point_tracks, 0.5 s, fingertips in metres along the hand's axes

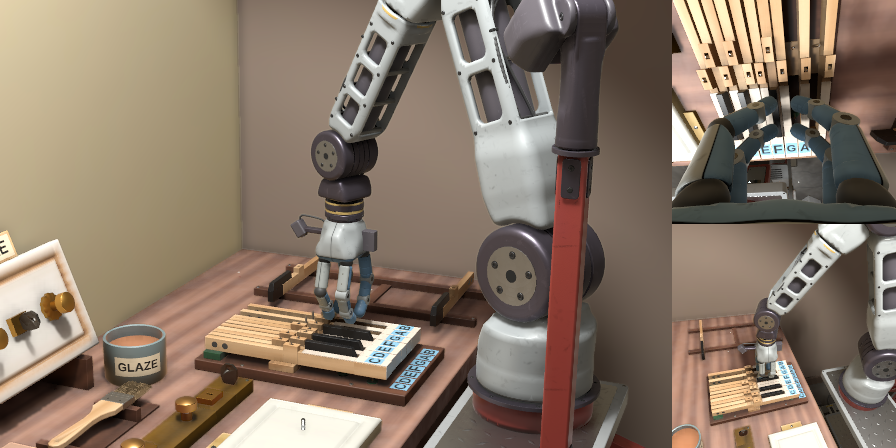R 13 134 1748, 0 96 28, 44 -25 86, 14, tips 19 -15 146, 18 15 146, -18 15 146, -18 -15 146. Camera 708, 1 -96 -28
0: (343.4, 235.0, 1.714)
1: (338.4, 312.1, 1.733)
2: (347.9, 305.2, 1.762)
3 thumb: (0.019, -0.015, 0.146)
4 index: (0.018, 0.015, 0.146)
5 middle: (-0.018, 0.015, 0.146)
6 ring: (-0.018, -0.015, 0.146)

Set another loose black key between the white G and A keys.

0: (371.2, 222.4, 1.755)
1: (362.5, 297.1, 1.777)
2: (377.8, 292.3, 1.799)
4 index: (0.018, 0.016, 0.146)
